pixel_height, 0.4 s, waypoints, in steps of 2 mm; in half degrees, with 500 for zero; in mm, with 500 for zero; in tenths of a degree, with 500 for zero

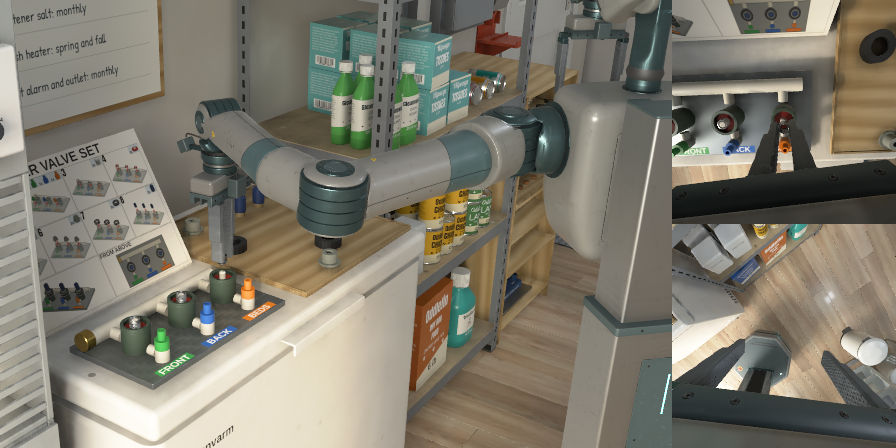R 600 529 2076, 0 100 0, 97 0 23, 128. L -185 732 1548, 1 100 0, 45 -1 89, 18. Base. Camera 1691, 1 40 92, 100 -4 0

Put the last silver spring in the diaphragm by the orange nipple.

R585087581500500500500 L221257474500500500497 B500500500
